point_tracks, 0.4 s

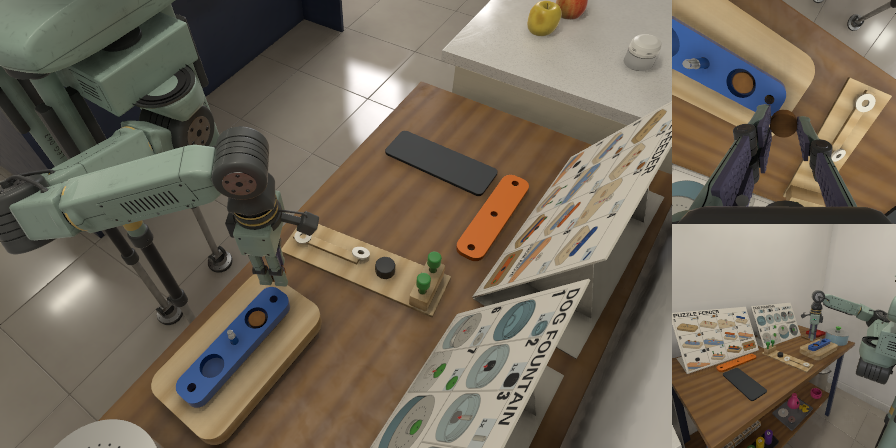R -100 70 843, 8 60 80, 13 -80 59, 27. Base. Camera 1689, -8 -60 -80
0: (259.7, 222.2, 0.747)
1: (270.9, 278.5, 0.829)
2: (276.6, 254.0, 0.857)
base: (0.000, 0.000, 0.000)

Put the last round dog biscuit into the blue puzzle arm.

0: (205.5, 268.7, 0.693)
1: (221.5, 322.8, 0.776)
2: (233.1, 297.9, 0.801)
